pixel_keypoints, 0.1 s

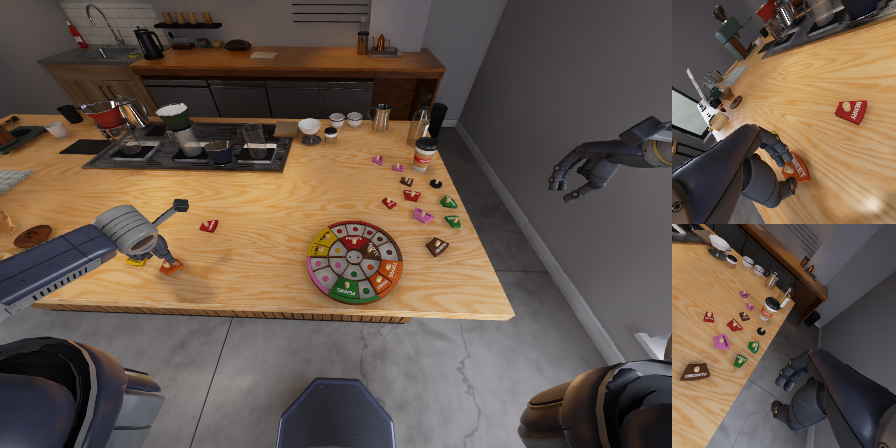R 477 -70 467, 0 65 76, 3 -76 65, 20, tips 15 29 124, 24 64 125, 6 64 125, -10 40 66, -21 39 60. L -462 87 609, 0 65 76, 84 42 -36, 21, tips 15 -29 124, 24 -64 125, 7 -65 125, -10 -40 66, -21 -39 59. Base. Camera 1531, 0 -65 -76

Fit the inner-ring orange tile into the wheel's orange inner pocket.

R781367500731456504721440496t500500500i500500500m500500500r500501500l500500500 L293508503329556500319543505t500500500i500500500m500500500r500500500l500500500 B500500500
